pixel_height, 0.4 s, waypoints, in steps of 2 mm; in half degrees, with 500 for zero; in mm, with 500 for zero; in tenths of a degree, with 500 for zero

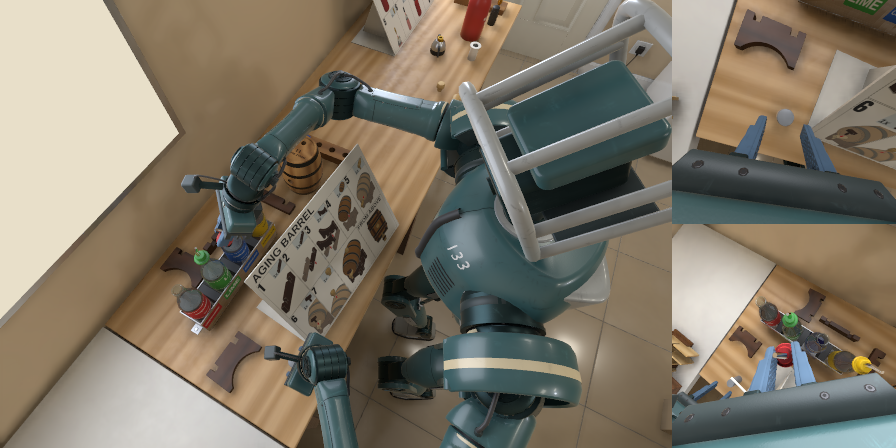R -247 664 339, -49 86 -15, -30 0 96, 21. L -108 873 125, -35 93 14, 42 1 91, 48. Base. Camera 1766, -2 88 48, 100 3 0

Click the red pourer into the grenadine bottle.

R187267539499499501479 L297362447500500500499 B500500500
